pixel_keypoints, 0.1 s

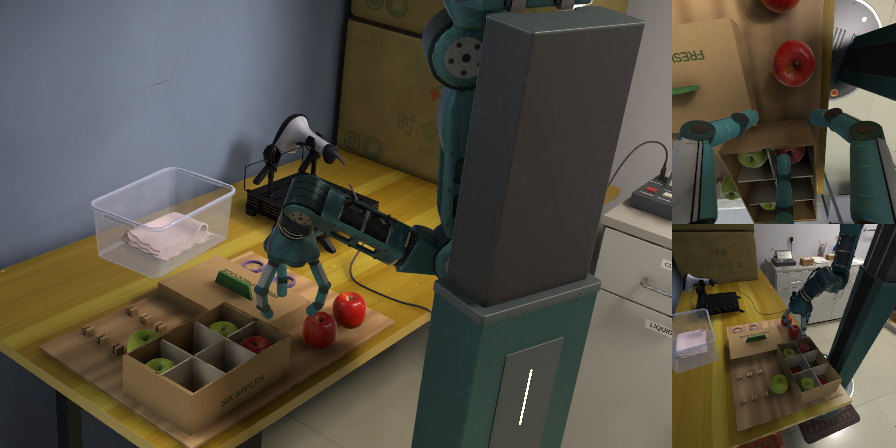R -85 138 1669, -9 90 43, 26 44 -86, 70, tips 0 -43 152, 37 21 152, -38 22 153. Base. Camera 1714, 9 -90 -44

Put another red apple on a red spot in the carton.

R473520513467590514469630510t500500500i500500500m500500500 B500500500
